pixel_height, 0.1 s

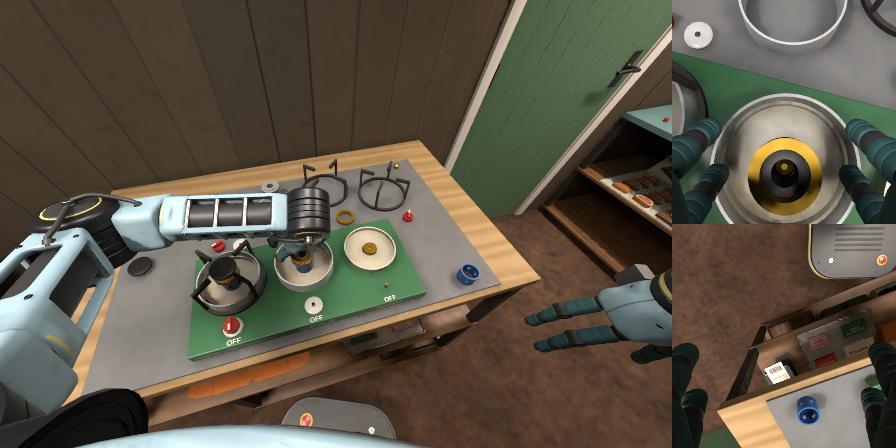R 370 392 104, 0 100 -1, -99 0 11, 112, tips 19 -66 131, 19 66 131, -19 66 131, -19 -66 131. L -91 481 340, -22 89 39, 86 -1 50, 84, tips 19 50 131, 19 -50 131, -19 -49 131, -19 49 131. Base. Camera 611, 0 77 64, 100 0 0

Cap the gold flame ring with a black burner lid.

R585337219i500500500m500500500r500500500 L284230159501500501490t500495500i500505500m500505500r500494500 B500500500
